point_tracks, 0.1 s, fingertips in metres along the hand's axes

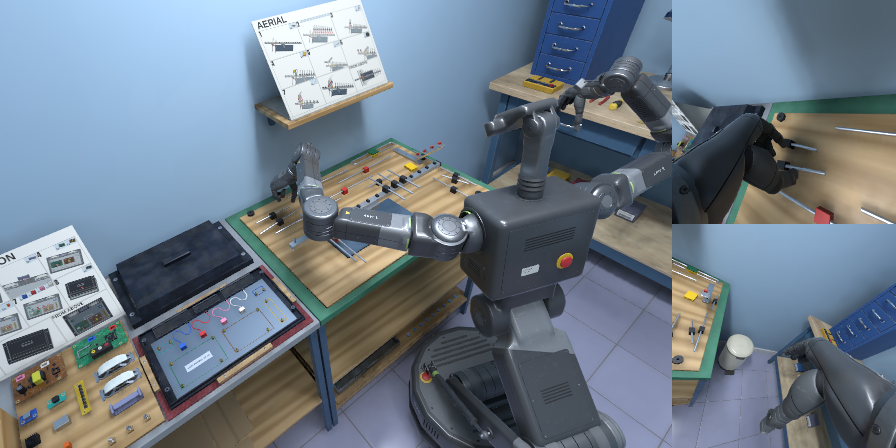R 750 -345 1258, 4 68 73, -19 -72 67, 96, tips 15 -12 123, 21 106 124, 4 106 125, -13 107 122, -28 104 102. L -183 -91 1408, 7 75 66, 98 6 -16, 22, tips 15 -21 124, 15 -73 126, 6 -43 74, -10 -40 66, -21 -39 59. Base. Camera 1739, -6 -75 -66
0: (581.1, 82.1, 1.170)
1: (576.3, 126.7, 1.219)
2: (555.3, 107.8, 1.297)
3 thumb: (0.015, -0.012, 0.123)
4 index: (0.021, 0.106, 0.124)
5 middle: (0.004, 0.106, 0.125)
6 ring: (-0.013, 0.107, 0.122)
7 little: (-0.028, 0.104, 0.102)
10: (279.5, 170.3, 1.330)
11: (290.3, 198.3, 1.405)
12: (279.2, 197.7, 1.412)
13 thumb: (0.015, -0.021, 0.124)
14 index: (0.015, -0.073, 0.126)
15 middle: (0.006, -0.043, 0.074)
16 ring: (-0.010, -0.040, 0.066)
17 little: (-0.021, -0.039, 0.059)
base: (0.000, 0.000, 0.000)

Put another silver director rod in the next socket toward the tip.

0: (581.1, 82.2, 1.171)
1: (576.2, 126.9, 1.219)
2: (555.3, 108.0, 1.298)
10: (272.1, 172.9, 1.334)
11: (283.1, 200.1, 1.412)
12: (271.8, 200.6, 1.414)
13 thumb: (0.014, -0.022, 0.124)
16 ring: (-0.010, -0.041, 0.066)
